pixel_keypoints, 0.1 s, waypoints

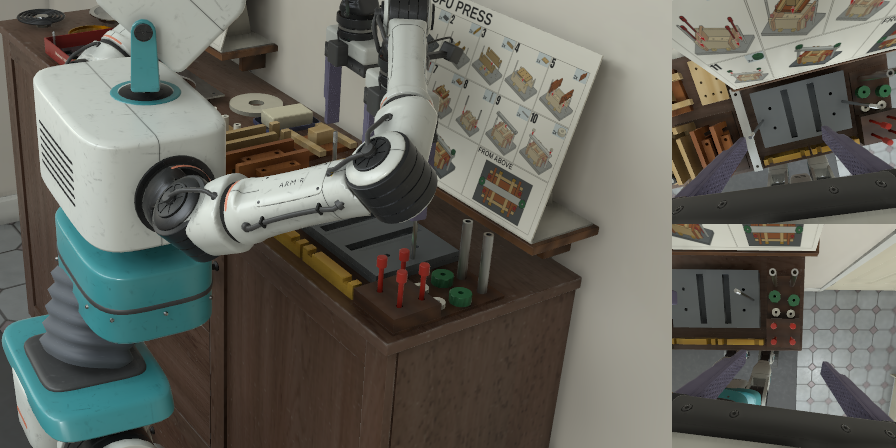R 82 -48 1602, -5 88 46, 44 44 -79, 128. L 26 -156 1869, -5 88 47, 48 43 -77, 128. Base. Camera 913, 5 -88 -46

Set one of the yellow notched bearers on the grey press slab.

R529345545522434534528478554 L481237535493353543464320525 B500500500
